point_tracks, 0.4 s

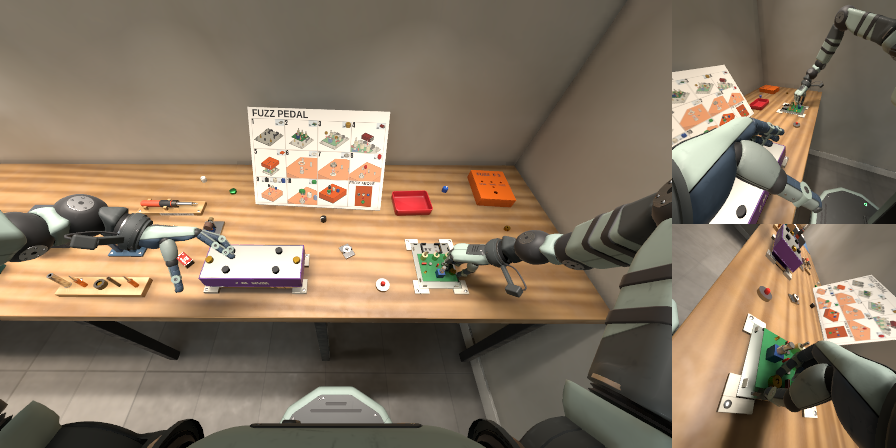R 316 125 684, 0 61 79, -87 -39 31, 10, tips 13 24 105, 14 56 106, 6 38 59, -8 35 52. L -239 84 468, 51 84 17, -74 53 -41, 81, tips 13 10 103, 18 -89 104, 3 -89 105, -11 -90 102. Base. Head 0 52. Camera 644, 0 -62 -78
0: (472.2, 245.6, 0.589)
1: (458.8, 272.4, 0.679)
2: (447.6, 267.4, 0.688)
3: (0.013, 0.024, 0.105)
4: (0.014, 0.056, 0.106)
5: (0.006, 0.038, 0.059)
6: (-0.008, 0.035, 0.052)
10: (163.7, 212.9, 0.447)
11: (177.1, 286.1, 0.448)
12: (229.6, 253.0, 0.489)
13: (0.013, 0.010, 0.103)
14: (0.018, -0.089, 0.104)
15: (0.003, -0.089, 0.105)
16: (-0.011, -0.090, 0.102)
base: (0.000, 0.000, 0.000)
head: (-0.001, 0.900)

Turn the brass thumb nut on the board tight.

0: (472.1, 245.6, 0.589)
1: (456.9, 271.6, 0.681)
2: (449.3, 268.2, 0.687)
3: (0.003, 0.033, 0.104)
4: (0.023, 0.048, 0.105)
10: (163.8, 212.9, 0.447)
11: (177.3, 286.0, 0.448)
12: (229.7, 252.9, 0.489)
head: (-0.002, 0.899)
